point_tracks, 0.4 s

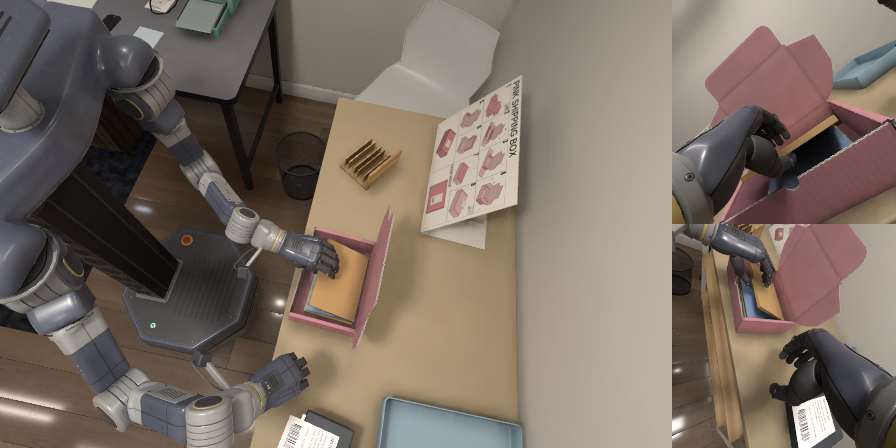R -119 316 770, -7 42 91, 80 -51 30, 42, tips 15 19 124, 21 75 125, 4 76 125, -13 75 122, -28 78 110. L -26 124 925, 54 53 65, -77 1 64, 22, tips 16 -29 124, 21 -67 125, 3 -64 125, -12 -63 121, -28 -63 110. Base. Camera 1753, 7 -42 -91
0: (273.6, 370.3, 0.661)
1: (265.6, 382.8, 0.761)
2: (290.6, 364.2, 0.779)
3: (0.015, 0.019, 0.124)
4: (0.021, 0.075, 0.125)
5: (0.004, 0.076, 0.125)
6: (-0.013, 0.075, 0.122)
7: (-0.028, 0.078, 0.110)
10: (295.4, 249.1, 0.846)
11: (318.6, 271.4, 0.938)
12: (331.0, 272.7, 0.911)
13: (0.016, -0.029, 0.124)
14: (0.021, -0.067, 0.125)
15: (0.003, -0.064, 0.125)
16: (-0.012, -0.063, 0.121)
17: (-0.028, -0.063, 0.110)
base: (0.000, 0.000, 0.000)

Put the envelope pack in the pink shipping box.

0: (273.6, 370.2, 0.661)
1: (265.5, 382.8, 0.761)
2: (290.6, 364.1, 0.779)
3: (0.015, 0.018, 0.125)
5: (0.004, 0.075, 0.125)
7: (-0.027, 0.078, 0.110)
10: (304.5, 252.2, 0.839)
11: (311.7, 271.1, 0.950)
12: (335.5, 276.1, 0.918)
13: (0.015, -0.011, 0.123)
14: (0.021, -0.075, 0.125)
15: (0.004, -0.075, 0.126)
16: (-0.012, -0.075, 0.121)
17: (-0.027, -0.077, 0.110)
